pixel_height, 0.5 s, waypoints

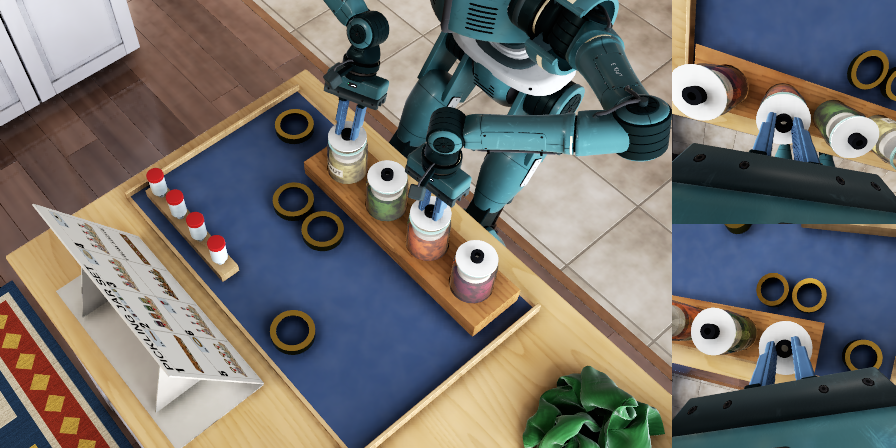R -10 1328 1086, -19 91 -38, -89 0 46, 21. L 142 1329 901, -6 100 -6, -70 0 71, 23. Base. Camera 1497, -2 84 55, 100 2 0

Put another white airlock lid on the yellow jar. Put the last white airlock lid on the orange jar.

R347133159500500500489 L430210158500500500488
